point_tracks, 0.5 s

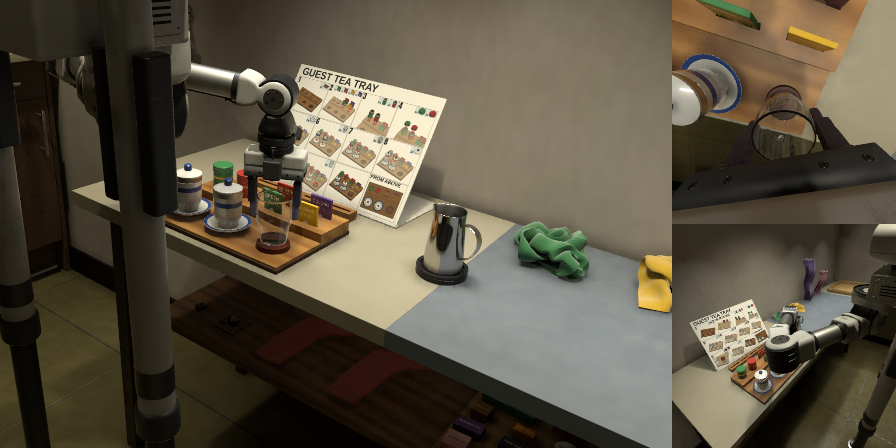R -117 -26 1271, -7 91 41, 99 11 -7, 70. Base. Camera 611, 7 -90 -42
0: (275.4, 149.5, 1.221)
1: (250.3, 207.0, 1.274)
2: (296.7, 212.1, 1.268)
base: (0.000, 0.000, 0.000)

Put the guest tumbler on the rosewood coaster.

0: (275.2, 154.2, 1.225)
1: (245.5, 210.9, 1.279)
2: (301.1, 216.9, 1.271)
